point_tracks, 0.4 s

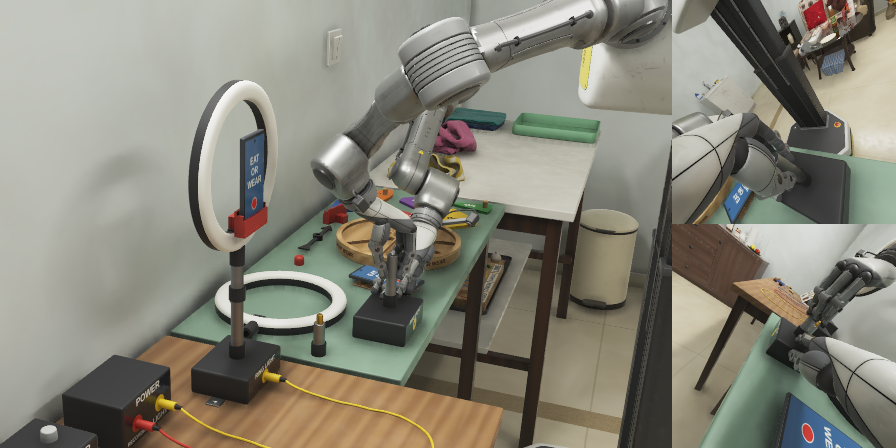R 150 145 1710, -13 97 19, -47 11 -88, 40, tips 30 105 101, 29 155 104, 5 166 110, -19 156 105. L 99 85 1557, -5 94 34, -91 10 -40, 11, tips 16 -38 134, 25 -65 135, 6 -63 136, -11 -59 131. Base. Camera 1490, 4 -94 -33
0: (418.6, 237.1, 1.687)
1: (415.7, 292.8, 1.736)
2: (404.1, 298.2, 1.684)
3: (0.030, 0.105, 0.101)
4: (0.029, 0.155, 0.104)
5: (0.005, 0.166, 0.110)
6: (-0.019, 0.156, 0.105)
10: (394.1, 207.4, 1.516)
11: (382.1, 270.8, 1.551)
12: (397.0, 268.7, 1.563)
13: (0.016, -0.038, 0.134)
14: (0.025, -0.065, 0.135)
15: (0.006, -0.063, 0.136)
16: (-0.011, -0.059, 0.131)
base: (0.000, 0.000, 0.000)

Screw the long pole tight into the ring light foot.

0: (417.9, 239.9, 1.687)
1: (415.2, 295.1, 1.734)
2: (406.2, 300.2, 1.695)
5: (0.003, 0.146, 0.127)
6: (-0.019, 0.157, 0.105)
10: (393.9, 206.3, 1.520)
11: (385.0, 267.9, 1.563)
12: (395.1, 270.1, 1.554)
13: (0.017, -0.058, 0.127)
14: (0.023, -0.053, 0.131)
15: (0.006, -0.056, 0.133)
